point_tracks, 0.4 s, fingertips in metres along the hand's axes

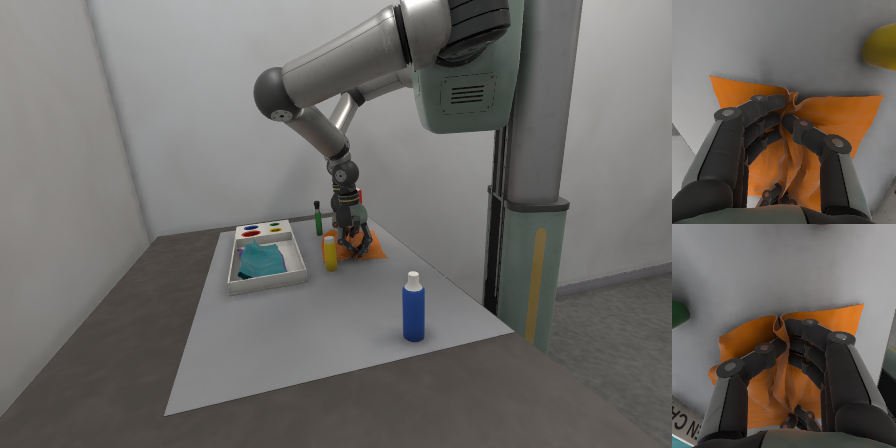R 45 28 1154, 16 94 30, 99 -17 0, 0, tips 0 -6 141, 23 8 144, 0 12 145, -23 9 144. L 61 79 989, 15 94 29, -99 16 0, 0, tips 0 6 141, 23 -8 144, 0 -12 146, -23 -8 144. Base. Camera 394, -8 -95 -30
0: (342.5, 198.0, 1.117)
1: (344.9, 231.5, 1.154)
2: (350.6, 230.5, 1.153)
3 thumb: (0.000, -0.006, 0.141)
4 index: (0.023, 0.008, 0.144)
5 middle: (0.000, 0.012, 0.145)
6 ring: (-0.023, 0.009, 0.144)
10: (350.0, 211.1, 0.953)
11: (352.2, 249.8, 0.989)
12: (358.8, 248.8, 0.989)
13 thumb: (0.000, 0.006, 0.141)
14 index: (0.023, -0.008, 0.144)
15 middle: (0.000, -0.012, 0.146)
16 ring: (-0.023, -0.008, 0.144)
base: (0.000, 0.000, 0.000)

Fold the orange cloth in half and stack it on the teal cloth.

0: (342.4, 197.0, 1.117)
1: (344.9, 230.6, 1.153)
2: (350.6, 229.6, 1.153)
3 thumb: (0.000, -0.001, 0.139)
4 index: (0.023, 0.006, 0.144)
5 middle: (0.000, 0.007, 0.144)
6 ring: (-0.023, 0.005, 0.144)
10: (349.8, 210.0, 0.952)
11: (352.0, 248.8, 0.987)
12: (358.6, 247.7, 0.987)
13 thumb: (0.000, 0.001, 0.139)
14 index: (0.023, -0.005, 0.143)
15 middle: (0.000, -0.005, 0.144)
16 ring: (-0.023, -0.004, 0.144)
